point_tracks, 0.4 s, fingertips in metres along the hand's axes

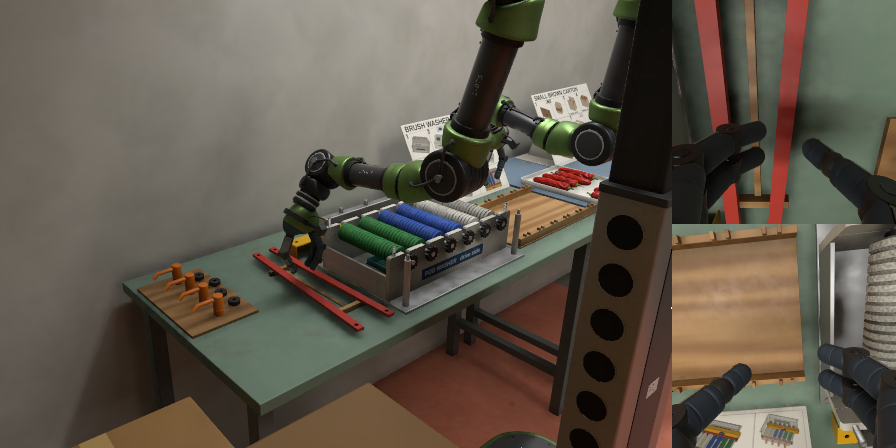R 446 -137 1762, 0 92 39, -76 26 -60, 53, tips 0 -35 145, 12 35 147, -12 35 147. L -80 97 1449, 0 92 38, -81 23 -54, 29, tips 0 24 145, 12 -22 146, -12 -22 146. Base. Camera 719, 0 -92 -39
0: (493.2, 135.2, 1.715)
1: (496.7, 173.1, 1.784)
2: (481.4, 178.4, 1.740)
3 thumb: (0.000, -0.035, 0.145)
4 index: (0.012, 0.035, 0.147)
5 middle: (-0.012, 0.035, 0.147)
10: (300.0, 217.0, 1.403)
11: (292.5, 266.6, 1.435)
12: (309.8, 261.2, 1.462)
13 thumb: (0.000, 0.024, 0.145)
14 index: (0.012, -0.022, 0.146)
15 middle: (-0.012, -0.022, 0.146)
base: (0.000, 0.000, 0.000)

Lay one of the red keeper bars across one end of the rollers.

0: (493.2, 135.2, 1.715)
1: (496.8, 173.1, 1.784)
2: (481.3, 178.5, 1.740)
10: (300.1, 232.9, 1.418)
11: (293.0, 281.6, 1.451)
12: (310.3, 275.8, 1.477)
14 index: (0.012, -0.023, 0.146)
15 middle: (-0.012, -0.023, 0.146)
